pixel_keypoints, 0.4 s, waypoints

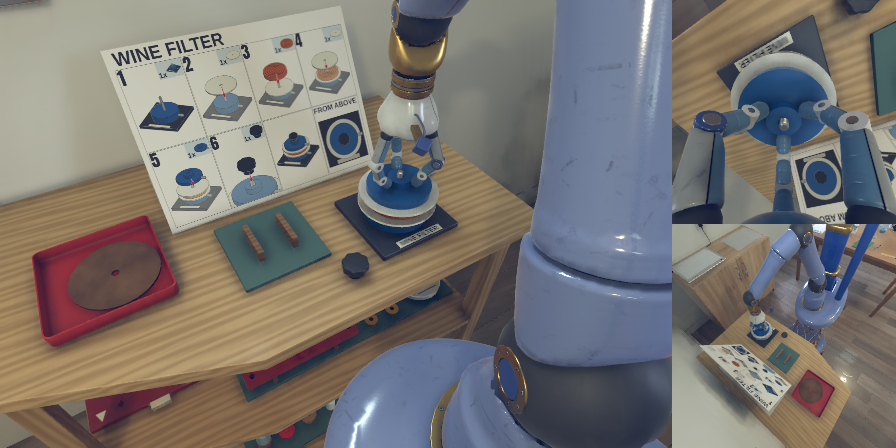R 106 -82 698, 0 71 70, -90 -30 30, 39, tips 0 -28 146, 24 14 146, -24 13 146. Base. Camera 526, 0 -71 -70

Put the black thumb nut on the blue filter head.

R571321493584429491543412496t500495500i504503500m495503500 B500500500
